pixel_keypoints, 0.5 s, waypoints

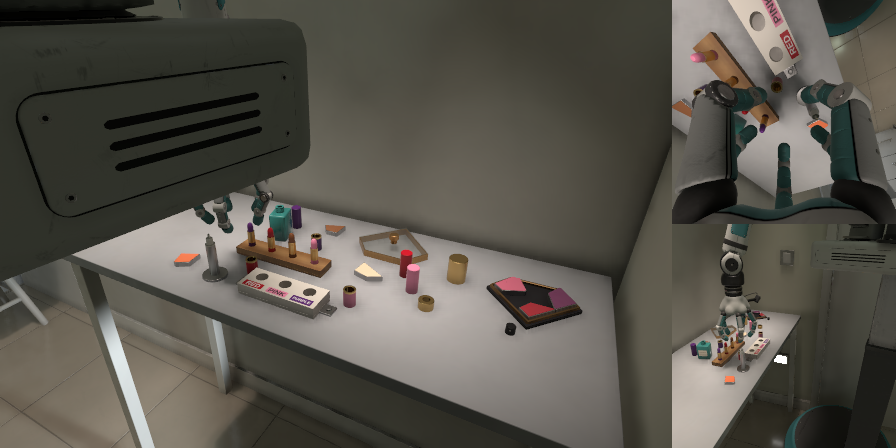R -181 -19 760, 2 89 46, -92 -17 36, 74, tips 0 -45 147, 43 -14 147, 26 36 146, -27 37 146, -43 -14 147. Base. Camera 454, -1 -89 -46

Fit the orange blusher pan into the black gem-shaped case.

R330391555364488552321476549t500500500i500500500m500500500r500500500l500500500 B500500500
